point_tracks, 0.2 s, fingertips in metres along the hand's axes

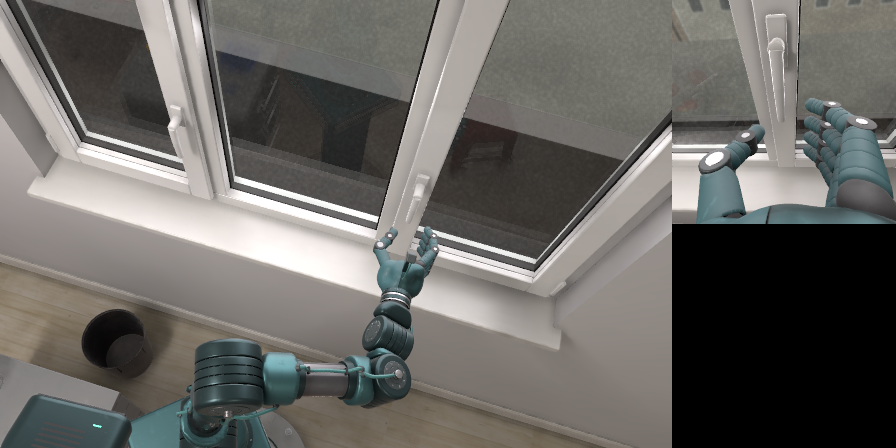R 153 33 1294, 23 -75 63, 96 26 -4, 48, tips 0 -33 144, 35 32 146, 12 32 147, -12 33 147, -35 34 147. Camera 2418, 6 -45 -89
0: (397.8, 284.2, 1.218)
1: (391.5, 234.2, 1.295)
2: (422.6, 242.6, 1.292)
3 thumb: (0.000, -0.033, 0.144)
4 index: (0.035, 0.032, 0.146)
5 middle: (0.012, 0.032, 0.147)
6 ring: (-0.012, 0.033, 0.147)
7 little: (-0.035, 0.034, 0.147)

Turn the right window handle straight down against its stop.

0: (394.7, 291.8, 1.219)
1: (384.9, 245.4, 1.310)
2: (425.4, 257.6, 1.302)
3 thumb: (0.000, -0.046, 0.144)
4 index: (0.035, 0.044, 0.146)
5 middle: (0.012, 0.044, 0.147)
6 ring: (-0.012, 0.045, 0.147)
7 little: (-0.035, 0.045, 0.147)
